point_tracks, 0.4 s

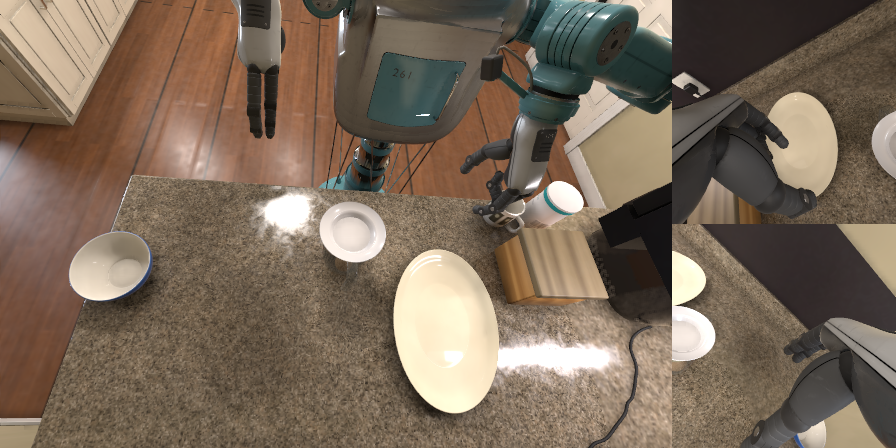R -101 -187 455, -13 44 89, 0 90 -44, 96, tips 15 -12 123, 21 106 124, 4 106 125. L 226 -56 489, -30 26 92, -20 -96 21, 37, tips 15 -9 124, 16 -79 125, 6 -44 74. Camera 708, 13 -44 -89
0: (261.1, 16.4, 0.348)
1: (272.3, 73.7, 0.480)
2: (264.5, 128.7, 0.429)
3: (0.015, -0.012, 0.123)
4: (0.021, 0.106, 0.124)
5: (0.004, 0.106, 0.125)
10: (542.2, 154.2, 0.379)
11: (468.3, 172.7, 0.495)
12: (478.7, 205.6, 0.483)
13: (0.015, -0.009, 0.124)
14: (0.016, -0.079, 0.125)
15: (0.006, -0.044, 0.074)

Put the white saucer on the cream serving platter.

0: (261.0, 16.6, 0.348)
1: (272.2, 73.8, 0.480)
2: (264.4, 128.9, 0.429)
10: (533.8, 182.7, 0.404)
11: (456.8, 190.5, 0.509)
12: (463.5, 210.6, 0.510)
13: (0.016, -0.030, 0.122)
14: (0.017, -0.058, 0.122)
15: (0.006, -0.044, 0.072)
